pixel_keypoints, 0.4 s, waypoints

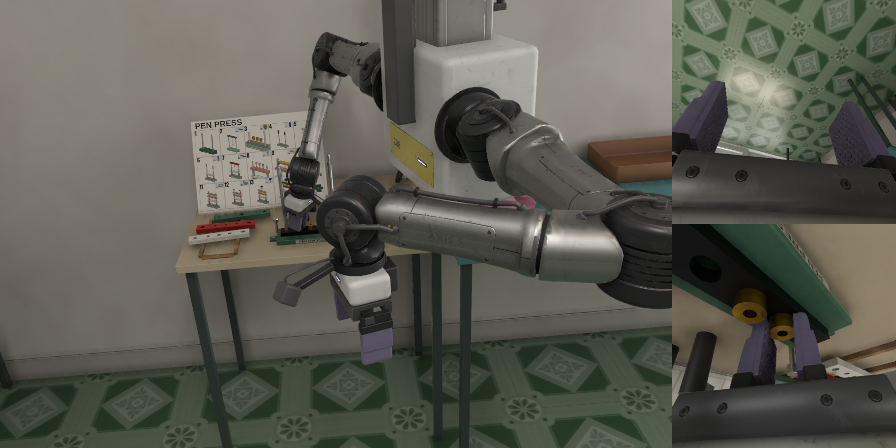R -111 -2 1863, -15 82 56, -47 43 -77, 20. L 35 140 855, 8 89 45, -30 -41 86, 94. Base. Camera 1628, -8 -89 -45

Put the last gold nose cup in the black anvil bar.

R466444499465491502456502497 L520538500 B500500500
